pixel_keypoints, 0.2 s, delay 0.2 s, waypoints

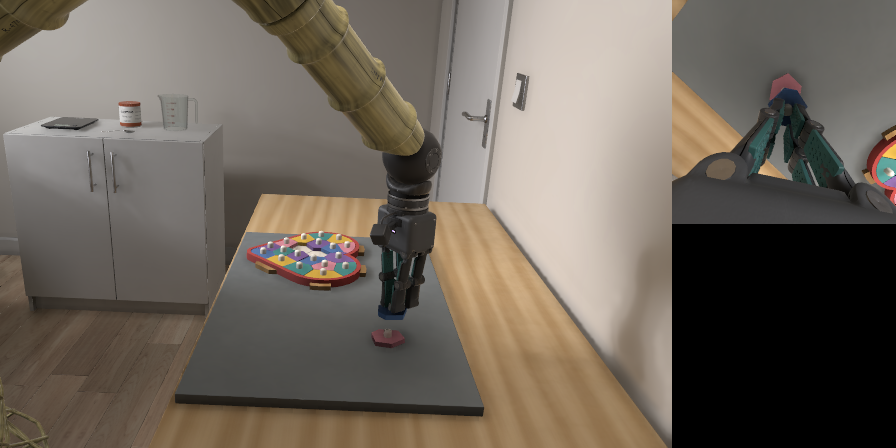R 103 116 966, -4 94 33, -57 -29 77, 12. Base. Camera 1310, 4 -94 -33

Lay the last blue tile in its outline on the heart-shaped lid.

R546482557545585561537579550 B500500500
